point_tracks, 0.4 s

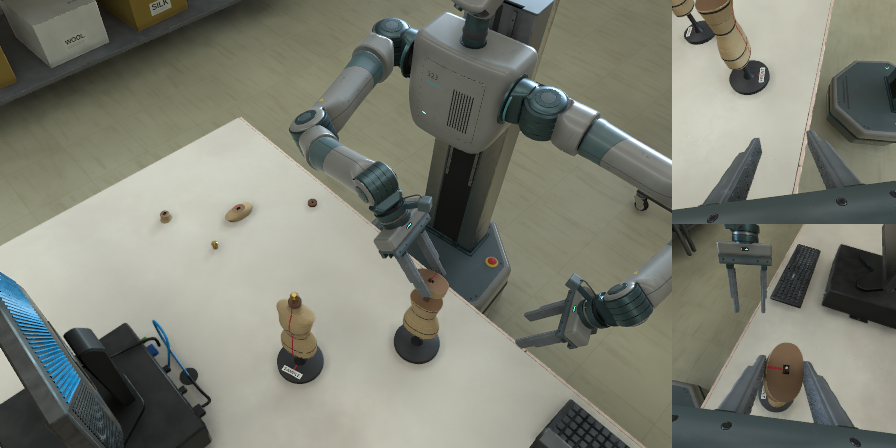R 206 123 1251, 49 78 39, -59 62 -52, 53. L 443 245 1350, -51 33 80, 44 -69 57, 67. Base. Camera 2048, 0 -64 -77
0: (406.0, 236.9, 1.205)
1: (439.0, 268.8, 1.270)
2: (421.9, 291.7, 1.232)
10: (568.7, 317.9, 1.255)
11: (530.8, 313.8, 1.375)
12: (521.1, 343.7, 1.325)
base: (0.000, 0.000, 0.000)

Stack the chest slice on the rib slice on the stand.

0: (403.7, 251.9, 1.243)
1: (434.7, 283.8, 1.306)
2: (420.6, 303.0, 1.273)
10: (568.6, 317.9, 1.255)
11: (530.7, 313.8, 1.375)
12: (521.1, 343.7, 1.325)
